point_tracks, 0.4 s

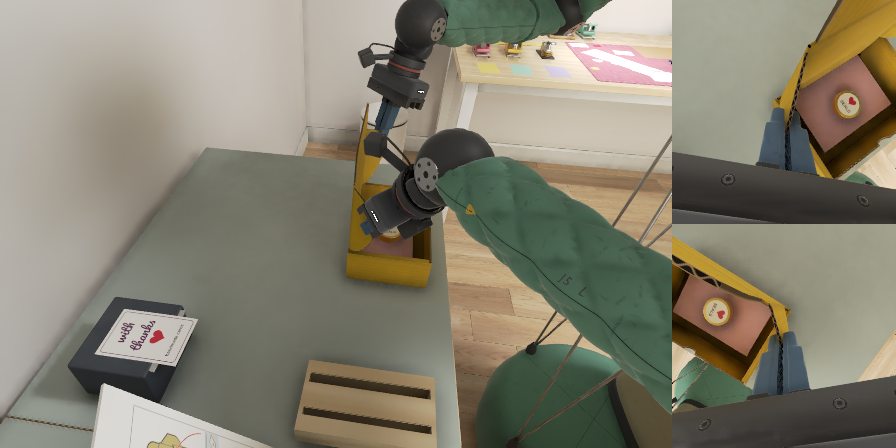R 88 -179 824, -28 83 49, -58 -55 60, 2. L 55 2 646, -37 31 88, 80 -38 47, 2. Base. Camera 1328, 2 -76 -65
0: (401.2, 72.6, 0.765)
1: (382.9, 135.4, 0.817)
2: (375.9, 130.8, 0.830)
10: (411.2, 196.1, 0.541)
11: (375.5, 221.5, 0.652)
12: (364.8, 226.9, 0.641)
base: (0.000, 0.000, 0.000)

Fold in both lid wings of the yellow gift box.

0: (409.5, 77.7, 0.755)
1: (385.2, 138.7, 0.811)
2: (380.7, 133.8, 0.825)
10: (426.4, 189.9, 0.559)
11: (379.3, 218.4, 0.661)
12: (372.1, 224.6, 0.648)
